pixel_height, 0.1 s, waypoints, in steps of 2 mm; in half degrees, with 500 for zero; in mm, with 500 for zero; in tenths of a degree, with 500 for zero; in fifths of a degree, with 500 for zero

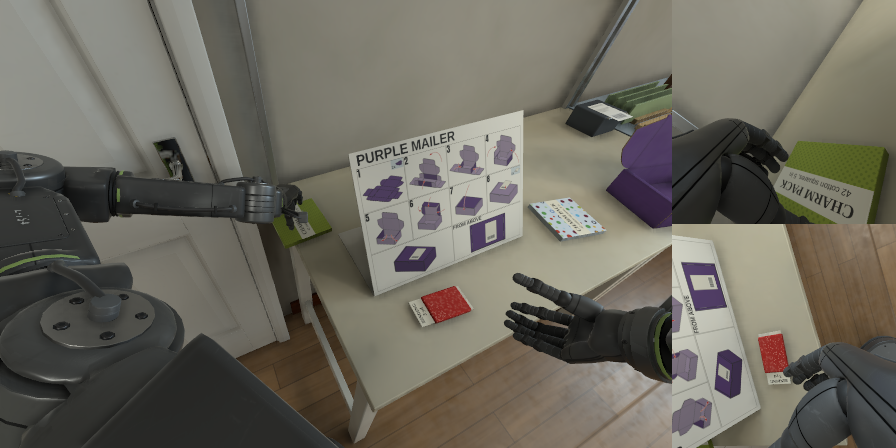R 245 353 195, -70 25 66, 38 92 5, 81, tips 13 -10 103, 18 88 105, 4 89 105, -11 90 102, -23 86 87. L -100 502 501, 7 98 19, -16 20 -97, 57, tips 13 -4 106, 17 -76 105, 3 -72 105, -10 -73 102, -23 -69 92. Base. Head 35 47. Camera 1383, 0 73 68, 100 0 0

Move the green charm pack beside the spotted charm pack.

R518295515500499499500t500500500i500502500r500499500l500501499 L287221440524509492494t500499499i500508500m500505500r500505500l500500500 B500500499 E497500
